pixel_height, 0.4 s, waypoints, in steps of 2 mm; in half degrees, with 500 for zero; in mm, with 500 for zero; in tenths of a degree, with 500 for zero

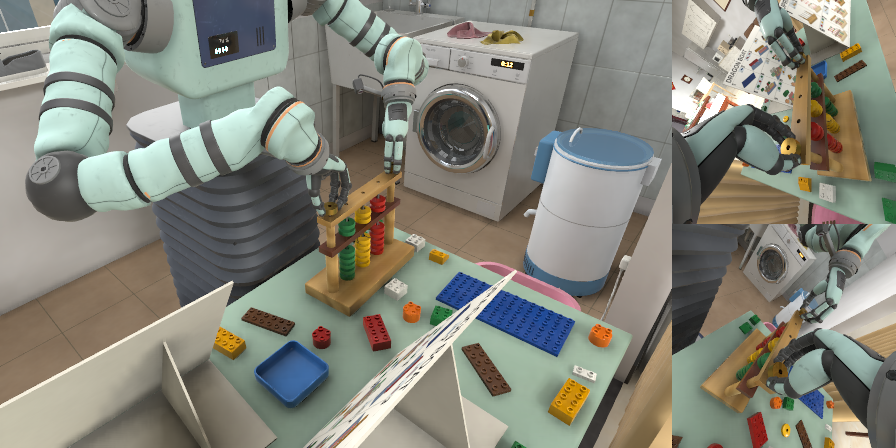R -22 389 640, 0 100 0, 66 0 75, 18, tips 13 24 104, 20 54 105, 6 55 106. L 97 389 788, 0 100 0, 2 0 100, 18, tips 12 -23 104, 21 -53 106, 6 -55 105. Base. Camera 1320, -1 55 83, 100 3 0

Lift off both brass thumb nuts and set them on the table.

R328204466500464500485t499515495i499493498m499490497 L391163466500464500485t503483495i497510496m499507498 B500500500
